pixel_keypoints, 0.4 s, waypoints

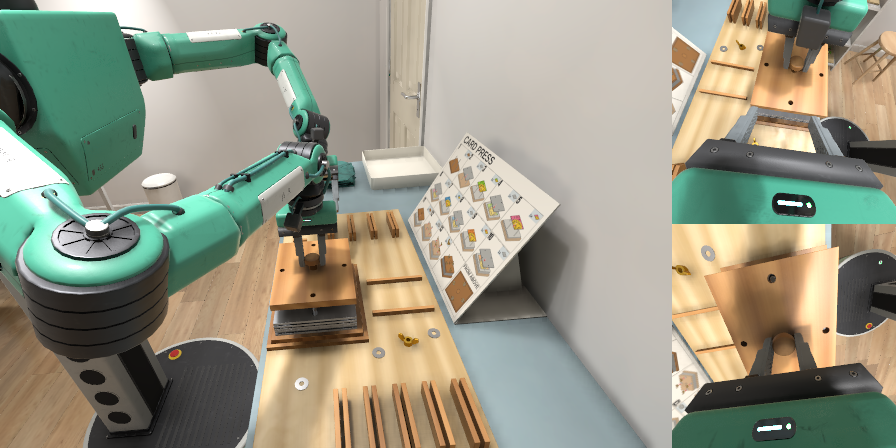R -49 71 716, 6 85 52, -100 7 -1, 31. L -43 -36 813, 8 97 -23, -100 8 0, 75. Base. Camera 1360, -7 -86 -51

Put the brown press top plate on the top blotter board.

R469478507486552506466555506 L477404500 B500500500
